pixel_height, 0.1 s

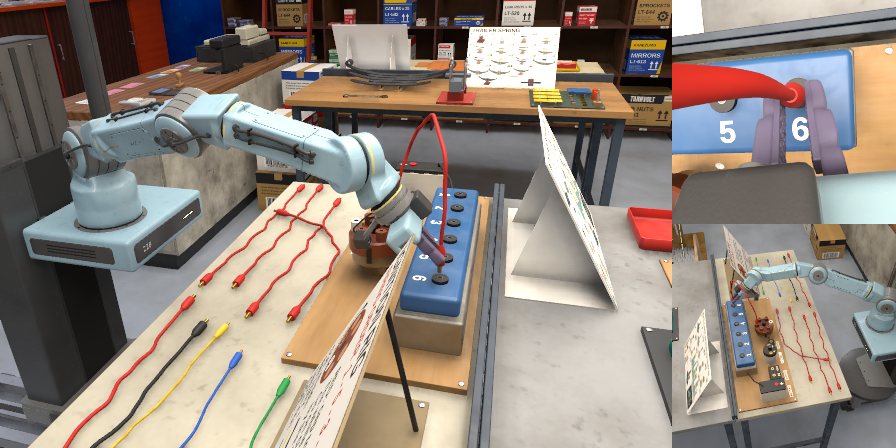R 146 416 765, 67 73 -14, -20 -1 -98, 14. Base. Camera 575, -1 43 90, 100 3 0

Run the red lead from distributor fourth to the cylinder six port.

R436252155500500500486 B500500500
